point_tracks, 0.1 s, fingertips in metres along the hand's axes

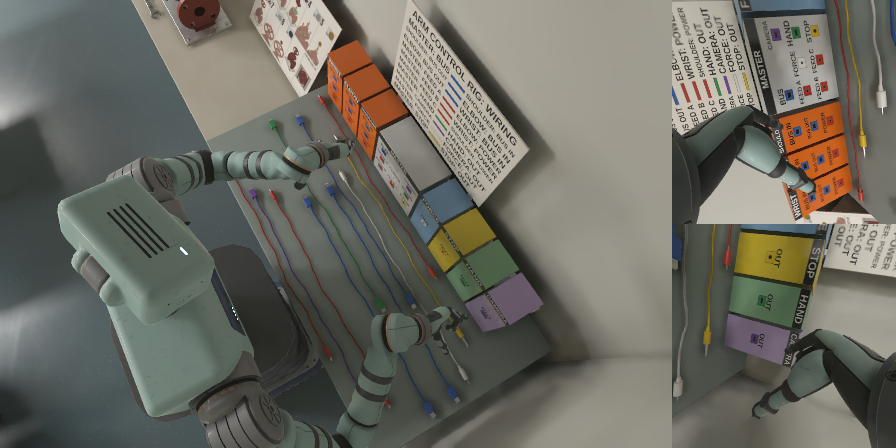R 275 252 1021, 65 60 46, 56 -79 25, 56, tips 13 -7 104, 13 86 105, 5 37 62. L 3 -218 1179, -2 -52 85, -100 2 -1, 56, tips 13 7 104, 13 -86 105, 5 -37 62. Base. Camera 2058, 1 -32 -95
0: (425.0, 305.1, 0.966)
1: (446.1, 346.3, 1.011)
2: (462.3, 318.3, 1.030)
3 thumb: (0.013, -0.007, 0.104)
4 index: (0.013, 0.086, 0.105)
5 middle: (0.005, 0.037, 0.062)
10: (337.3, 158.9, 1.076)
11: (322.0, 141.3, 1.178)
12: (350.4, 140.8, 1.179)
13 thumb: (0.013, 0.007, 0.104)
14 index: (0.013, -0.086, 0.105)
15 middle: (0.005, -0.037, 0.062)
base: (0.000, 0.000, 0.000)

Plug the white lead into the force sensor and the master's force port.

0: (427.8, 309.5, 0.974)
1: (450.0, 348.5, 1.019)
2: (463.9, 326.8, 1.032)
3 thumb: (0.013, 0.001, 0.106)
4 index: (0.013, 0.078, 0.107)
5 middle: (0.005, 0.036, 0.061)
10: (340.3, 161.7, 1.083)
11: (325.8, 144.5, 1.185)
12: (348.3, 143.0, 1.187)
13 thumb: (0.013, -0.001, 0.106)
14 index: (0.013, -0.077, 0.107)
15 middle: (0.005, -0.037, 0.061)
